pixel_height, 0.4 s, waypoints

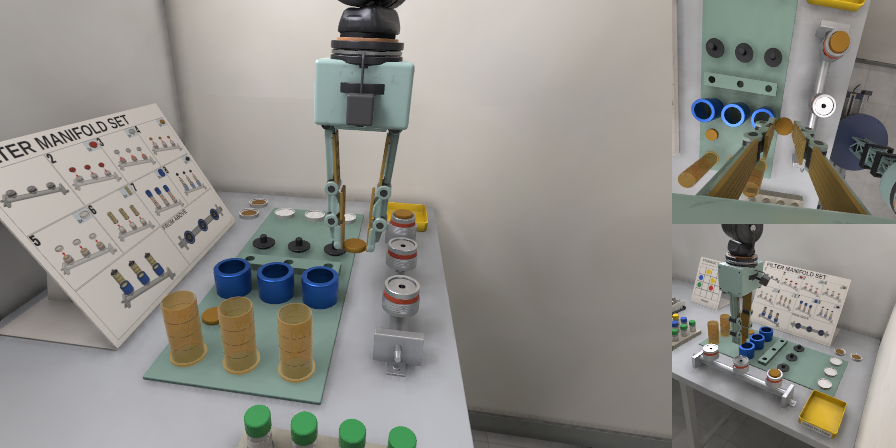R 34 261 526, -2 100 -1, 99 2 -14, 35. Camera 389, 1 43 90, 100 -2 0

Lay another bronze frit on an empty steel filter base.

R400221131501500498496
